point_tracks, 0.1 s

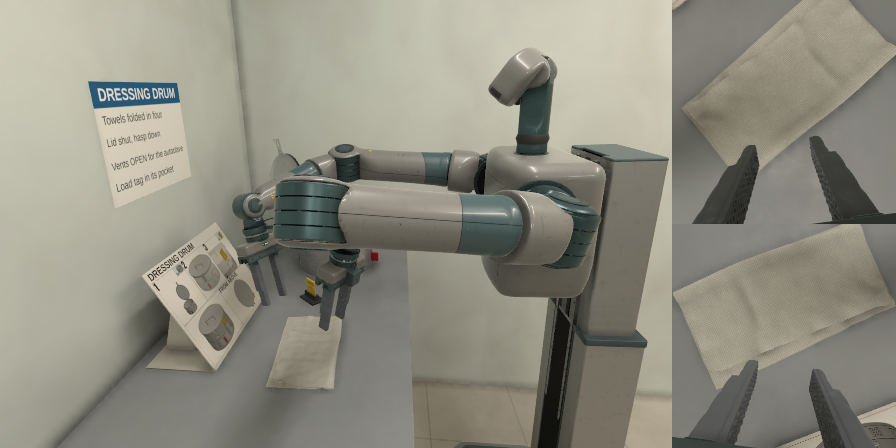R -171 200 1153, 23 96 17, -59 28 -75, 54. L -9 233 1029, -15 89 42, 60 -26 76, 54. Base. Camera 667, -4 -95 -31
0: (261.7, 254.3, 1.132)
1: (282.3, 289.9, 1.181)
2: (263.4, 300.8, 1.125)
10: (338.8, 276.7, 0.978)
11: (340.2, 311.2, 1.056)
12: (322.0, 324.1, 1.001)
base: (0.000, 0.000, 0.000)

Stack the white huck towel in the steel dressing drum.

0: (259.8, 259.8, 1.098)
1: (280.6, 294.2, 1.156)
2: (267.5, 307.2, 1.091)
10: (343.4, 270.7, 1.011)
11: (338.2, 304.4, 1.090)
12: (327.9, 318.5, 1.025)
